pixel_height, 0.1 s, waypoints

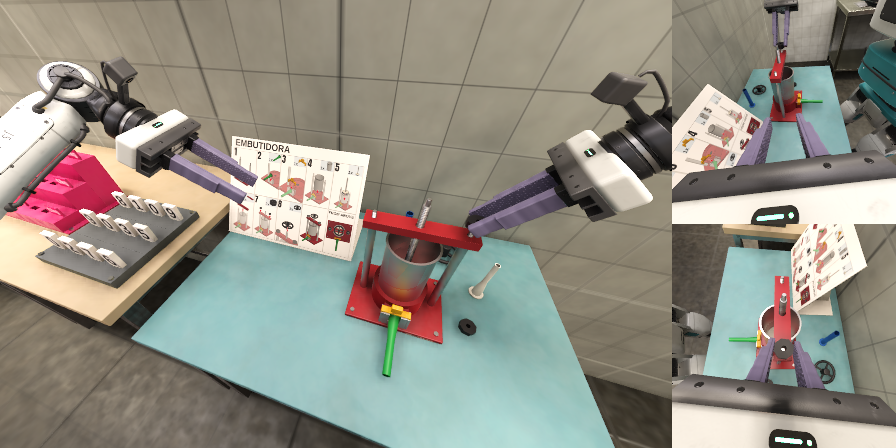R 247 260 286, -52 82 24, 42 0 91, 34. L -170 233 351, 81 57 -9, -11 0 -99, 45. Base. Camera 561, 0 68 73, 100 0 0

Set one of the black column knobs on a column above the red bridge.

R476224291500500500467 L243186328500500501500 B500500500
